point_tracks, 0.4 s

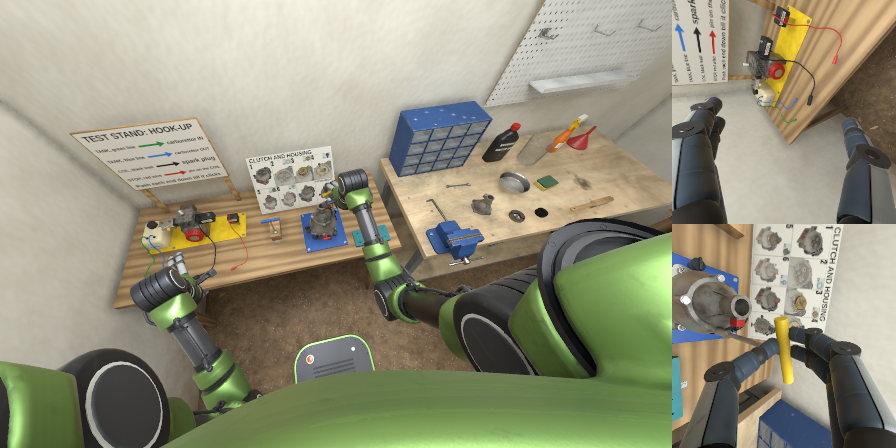R -24 -125 894, -43 -27 86, -32 -85 -42, 7, tips 0 -13 144, 12 12 146, -12 12 146. L -458 162 707, -47 -17 87, 39 84 38, 126, tips 0 75 145, 12 -74 147, -12 -74 147. Base. Head -12 58. Camera 1834, 0 -53 -85
0: (342.9, 196.9, 0.791)
1: (330.1, 194.9, 0.900)
2: (327.9, 188.6, 0.889)
3: (0.000, -0.013, 0.144)
4: (0.012, 0.012, 0.146)
5: (-0.012, 0.012, 0.146)
10: (185.6, 290.8, 0.603)
11: (204.1, 290.9, 0.735)
12: (174.6, 256.1, 0.679)
13: (0.000, 0.075, 0.145)
14: (0.012, -0.074, 0.147)
15: (-0.012, -0.074, 0.147)
base: (0.000, 0.000, 0.000)
head: (-0.208, 1.014)

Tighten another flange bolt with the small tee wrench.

0: (318.7, 196.8, 0.791)
1: (327.1, 192.1, 0.904)
2: (327.9, 187.3, 0.896)
3: (0.000, 0.011, 0.131)
4: (0.012, -0.008, 0.136)
5: (-0.012, -0.009, 0.136)
10: (185.6, 290.7, 0.603)
11: (204.2, 290.8, 0.735)
12: (174.6, 256.0, 0.680)
